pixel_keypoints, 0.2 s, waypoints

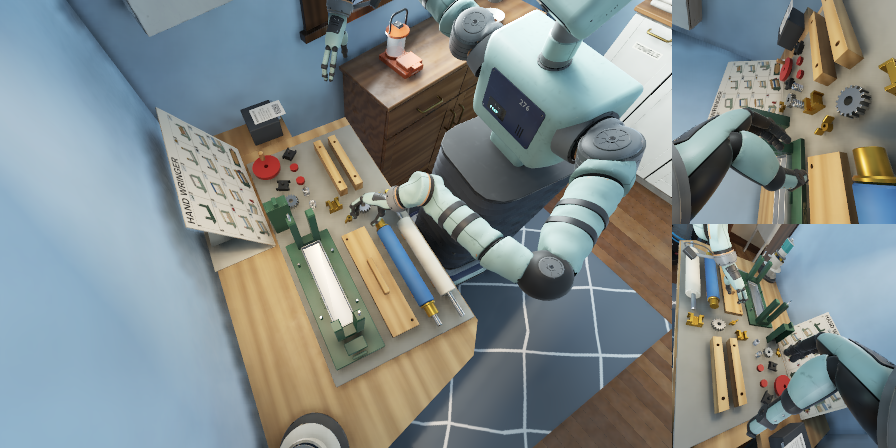R 4 -424 845, 5 45 89, -43 81 -39, 81, tips 13 -10 103, 18 89 104, 3 90 105. L 80 -16 871, -25 66 71, 87 48 -13, 38, tips 13 -14 105, 18 -64 105, 3 -65 105. Base. Camera 875, -6 -45 -89

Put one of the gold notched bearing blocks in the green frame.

R498194500t500500500i500500500m500500500 L552431520543489513525468519t500501500i500499500m500500500 B500500500
